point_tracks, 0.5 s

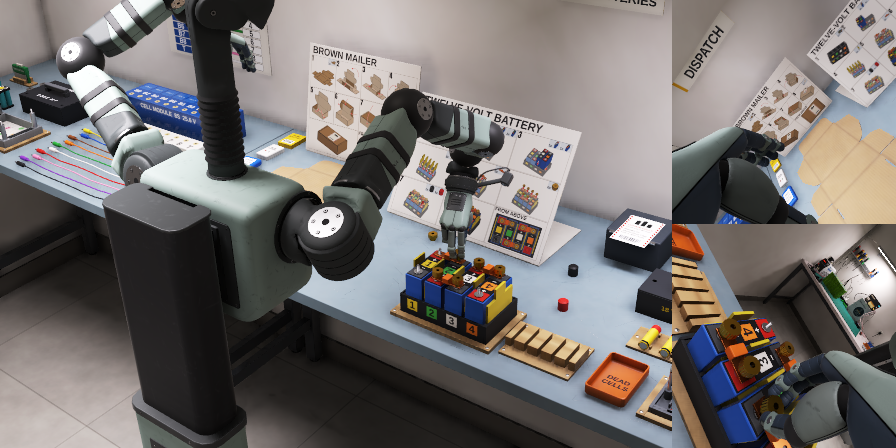R 248 53 1807, 6 87 49, -37 48 -80, 14, tips 12 26 104, 20 51 105, 5 54 105, -9 36 47. L -218 -325 1968, 6 87 50, -63 42 -66, 81, tips 13 10 103, 18 -89 104, 3 -89 105, -11 -90 102. Base. Camera 1087, -6 -87 -50
0: (459.4, 196.3, 1.748)
1: (461.2, 245.2, 1.820)
2: (456.8, 253.6, 1.793)
3: (0.012, 0.026, 0.104)
4: (0.020, 0.051, 0.105)
5: (0.005, 0.054, 0.105)
6: (-0.009, 0.036, 0.047)
10: (228.5, 19.7, 1.909)
11: (218.3, 80.9, 1.935)
12: (250.8, 66.6, 2.001)
13: (0.013, 0.010, 0.103)
14: (0.018, -0.089, 0.104)
15: (0.003, -0.089, 0.105)
16: (-0.011, -0.090, 0.102)
base: (0.000, 0.000, 0.000)

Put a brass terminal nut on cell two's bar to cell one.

0: (460.2, 197.1, 1.745)
1: (463.9, 249.4, 1.805)
2: (454.2, 250.8, 1.803)
3: (0.014, 0.042, 0.099)
4: (0.019, 0.044, 0.102)
5: (0.005, 0.047, 0.102)
6: (-0.009, 0.035, 0.048)
10: (228.8, 19.6, 1.908)
11: (218.5, 80.9, 1.934)
12: (251.0, 66.6, 2.000)
